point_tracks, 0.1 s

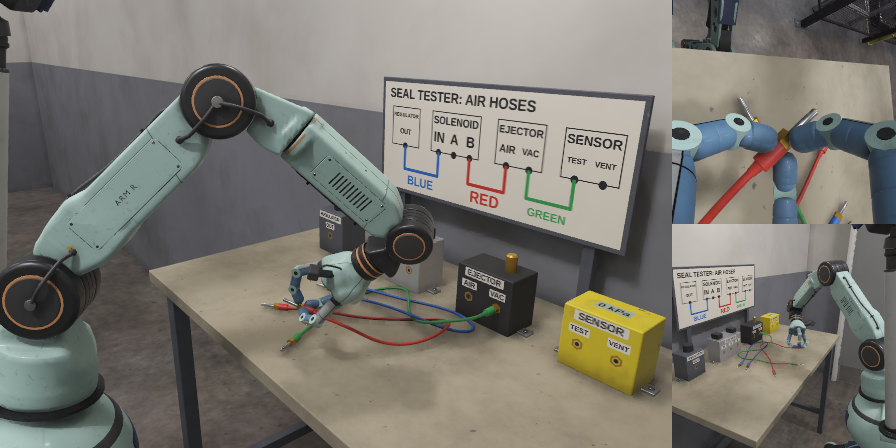R -63 148 974, -71 53 46, 0 -66 75, 13, tips 0 -14 132, 12 6 132, -13 8 132. Base. Camera 1388, 0 -95 -32
0: (348.6, 273.6, 0.919)
1: (299.2, 313.4, 0.962)
2: (300.2, 299.3, 0.986)
3: (0.000, -0.014, 0.132)
4: (0.012, 0.006, 0.132)
5: (-0.013, 0.008, 0.132)
base: (0.000, 0.000, 0.000)

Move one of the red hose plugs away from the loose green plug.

0: (367.6, 285.4, 0.876)
1: (316.6, 321.7, 0.930)
2: (317.8, 312.6, 0.945)
3: (0.000, -0.008, 0.128)
4: (0.005, 0.003, 0.127)
5: (-0.006, 0.003, 0.127)
